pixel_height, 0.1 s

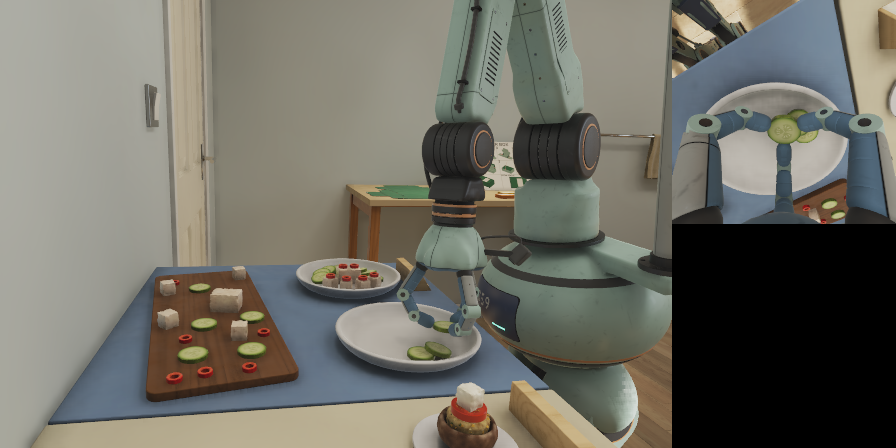R 164 272 614, -1 100 -9, -72 -7 -69, 33, tips 0 -24 132, 21 12 132, -21 12 132. Base. Camera 309, 1 20 98, 100 -3 0

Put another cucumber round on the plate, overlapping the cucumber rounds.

R445328037500500500485t500502500i497499498m503497499
